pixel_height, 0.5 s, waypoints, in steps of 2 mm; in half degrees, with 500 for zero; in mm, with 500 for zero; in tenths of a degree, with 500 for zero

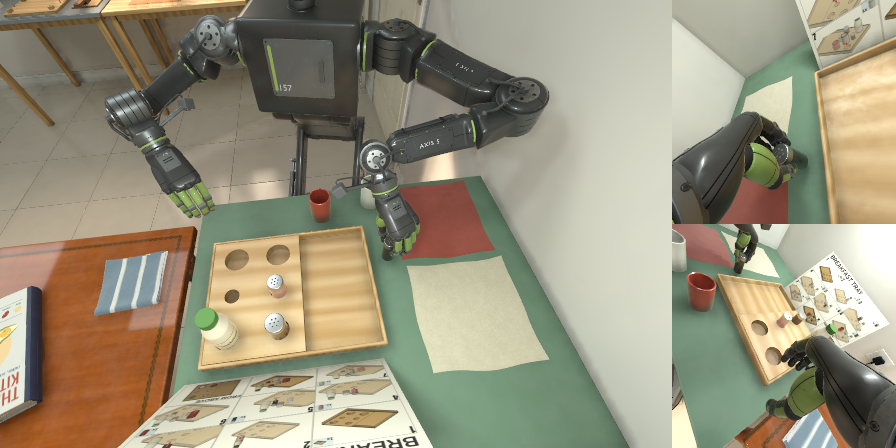R -338 542 465, 0 100 0, 67 1 -74, 62, tips 15 8 124, 21 86 126, 4 86 125, -12 86 122, -27 85 110. L 110 632 383, 0 100 0, -54 0 84, 24, tips 15 -27 124, 21 -66 126, 4 -66 126, -12 -59 122, -28 -61 109. Base. Camera 1465, -2 82 58, 100 3 0

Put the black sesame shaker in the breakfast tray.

R199197461t500500500i500500500m500501500r500500500l499504498 L369239439500541500485t502475492i499516495m501509497r500499500l500500500 B500500500
